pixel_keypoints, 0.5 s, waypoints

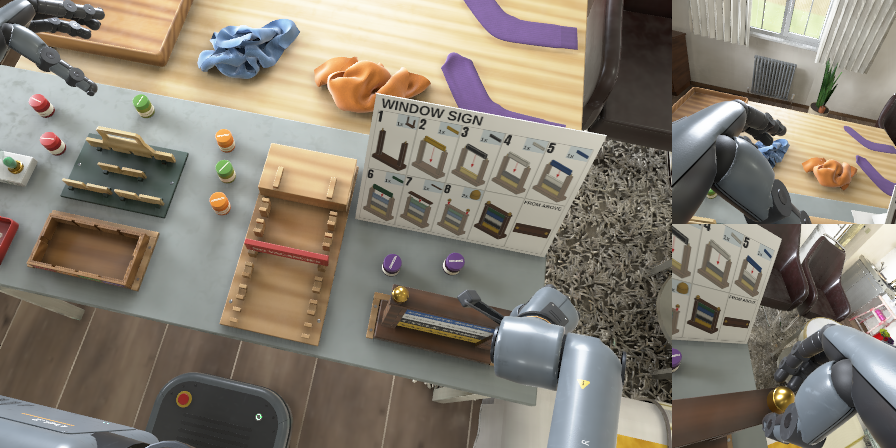R 294 150 777, 1 38 92, 80 -56 22, 34, tips 17 21 123, 26 72 125, 6 72 124, -13 41 66. L -333 -234 670, 74 16 66, 14 91 -39, 96, tips 17 13 122, 29 -106 123, 6 -107 125, -18 -107 121. Base. Camera 1858, 0 -36 -93

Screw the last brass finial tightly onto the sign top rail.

R719616499676657500699627499t500504500i500495500m500496500r500500500 L150182501 B500500500
